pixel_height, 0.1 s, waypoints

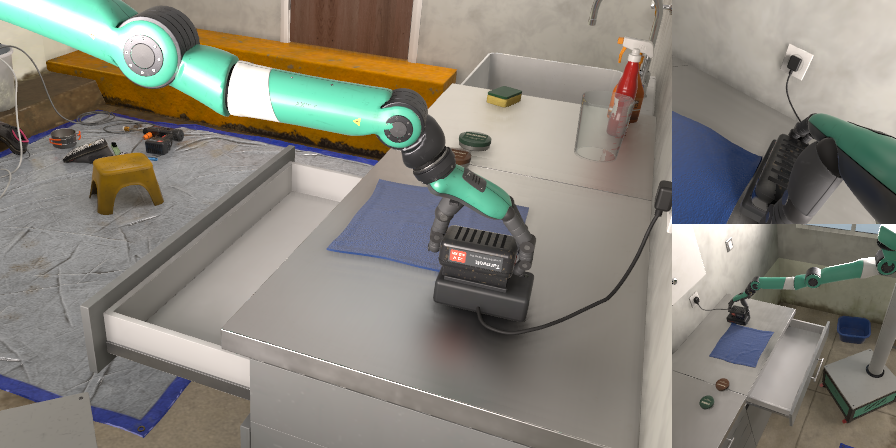R 253 579 991, 8 99 15, 95 -3 -32, 119, tips 24 -9 152, 29 135 150, 6 128 155. Camera 815, 2 48 88, 100 -5 0

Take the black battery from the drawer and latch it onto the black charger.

R471253230504500502486t497520502i499466507m499483501
